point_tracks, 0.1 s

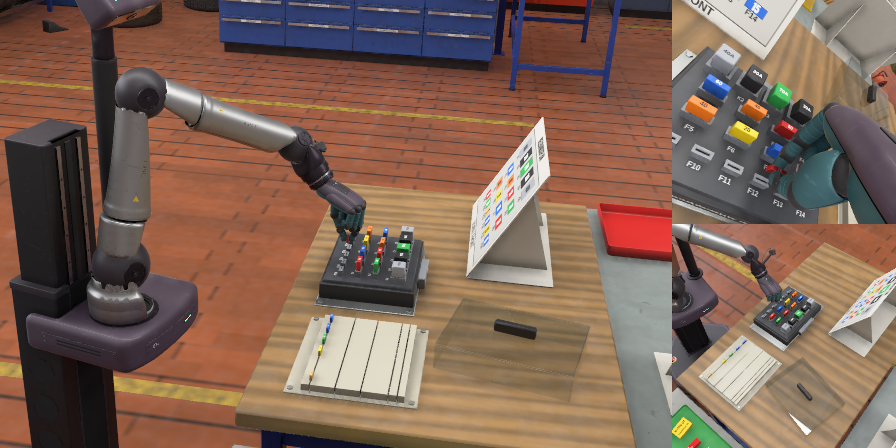R 27 26 1975, 0 92 40, 97 10 -23, 0, tips 15 39 124, 17 54 125, 6 45 63, -10 43 56, -22 41 51. Base. Camera 935, 3 -91 -41
0: (347.6, 183.9, 1.927)
1: (342.8, 234.5, 1.978)
2: (351.7, 235.5, 1.973)
3: (0.015, 0.039, 0.124)
4: (0.017, 0.054, 0.125)
5: (0.006, 0.045, 0.063)
6: (-0.010, 0.043, 0.056)
7: (-0.022, 0.041, 0.051)
base: (0.000, 0.000, 0.000)

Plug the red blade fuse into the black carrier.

0: (352.1, 171.1, 1.991)
1: (347.5, 220.5, 2.042)
2: (356.0, 221.4, 2.037)
3: (0.016, 0.046, 0.122)
4: (0.018, 0.044, 0.121)
6: (-0.010, 0.044, 0.055)
7: (-0.021, 0.041, 0.051)
